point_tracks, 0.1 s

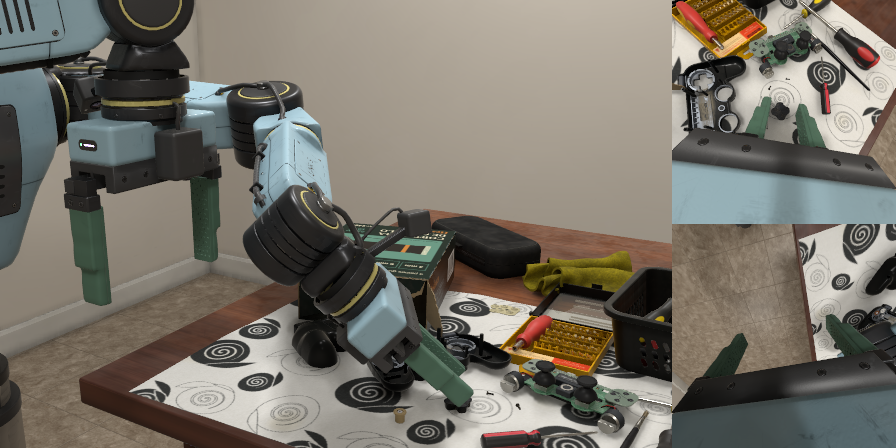R -147 34 598, 0 96 27, 53 -23 82, 110. L 112 148 704, 72 66 20, 0 28 -96, 36. Camera 364, 0 -96 -27
0: (144.0, 116.5, 0.566)
1: (90.7, 288.6, 0.545)
2: (208.2, 244.2, 0.651)
10: (362.5, 297.2, 0.680)
11: (457.0, 392.3, 0.677)
12: (447.9, 364.2, 0.730)

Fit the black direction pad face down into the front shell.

0: (144.2, 116.6, 0.566)
1: (90.7, 288.6, 0.545)
2: (208.2, 244.3, 0.651)
10: (381.6, 278.0, 0.695)
11: (453.5, 391.1, 0.678)
12: (458.0, 364.2, 0.731)
